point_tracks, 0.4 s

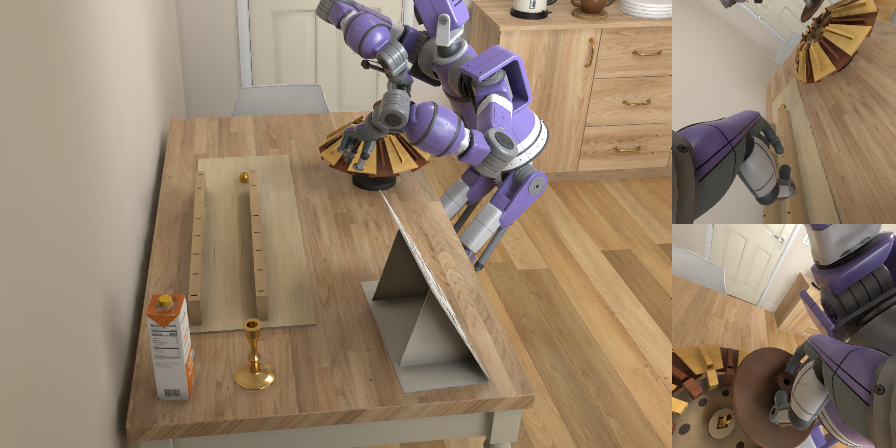R 186 -359 2435, 0 86 50, 39 -46 79, 14, tips 19 27 107, 18 66 108, 6 45 63, -10 43 56. L 36 -142 1986, -36 87 33, 41 46 -79, 10, tips 17 -29 106, 18 -65 108, 6 -44 74, -10 -41 65. Base. Camera 1147, 1 -86 -50
0: (397.0, 68.3, 2.374)
1: (393.7, 107.8, 2.421)
2: (397.3, 104.0, 2.448)
3: (0.019, 0.027, 0.107)
4: (0.018, 0.066, 0.108)
5: (0.006, 0.045, 0.063)
6: (-0.010, 0.043, 0.056)
10: (367.2, 122.6, 1.947)
11: (351.7, 168.9, 1.974)
12: (346.7, 164.0, 1.998)
13: (0.017, -0.029, 0.106)
14: (0.018, -0.065, 0.108)
15: (0.006, -0.044, 0.074)
16: (-0.010, -0.041, 0.065)
base: (0.000, 0.000, 0.000)

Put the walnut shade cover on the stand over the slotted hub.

0: (381.4, 73.2, 2.350)
1: (378.7, 112.2, 2.402)
2: (380.9, 110.0, 2.418)
3: (0.020, 0.039, 0.102)
4: (0.020, 0.053, 0.102)
10: (367.2, 122.7, 1.947)
11: (351.7, 168.9, 1.974)
12: (346.8, 164.1, 1.997)
13: (0.018, -0.030, 0.106)
16: (-0.010, -0.041, 0.066)
